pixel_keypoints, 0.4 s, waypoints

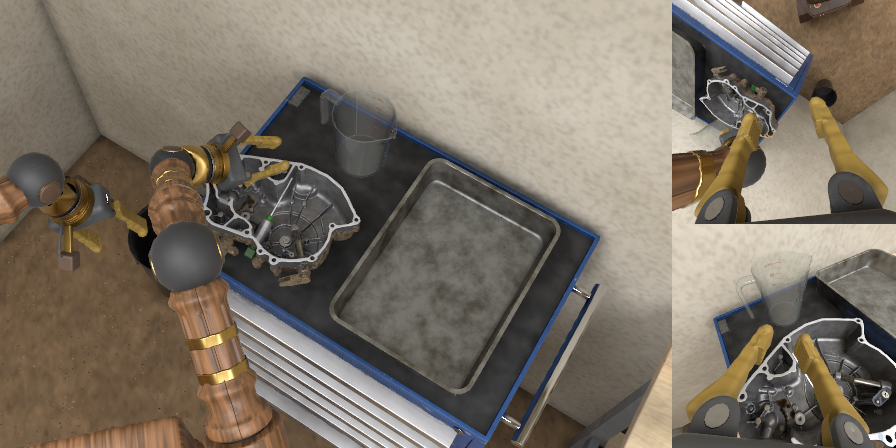R -108 -122 1428, 75 -16 64, 32 94 -14, 29. L -339 15 1243, 26 35 90, -93 33 15, 62. Camera 1377, 2 -45 -89

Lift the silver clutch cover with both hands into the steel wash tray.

R377421478432421486427462488 L229479566283509559311472534
